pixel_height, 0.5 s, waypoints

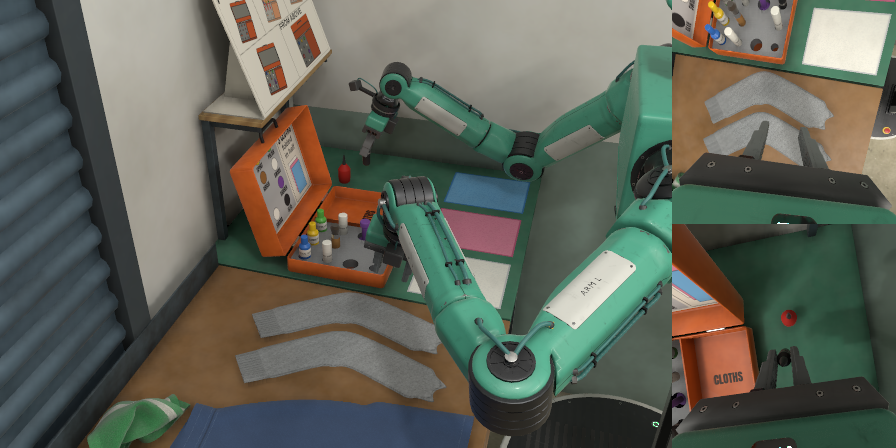R 53 883 1668, -34 93 11, 31 0 95, 19. L 80 816 1069, -10 93 34, 94 20 -28, 44. Base. Camera 999, -2 55 83, 100 3 0

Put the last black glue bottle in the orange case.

R365148117501501499495 L412297160498503477503 B500500500
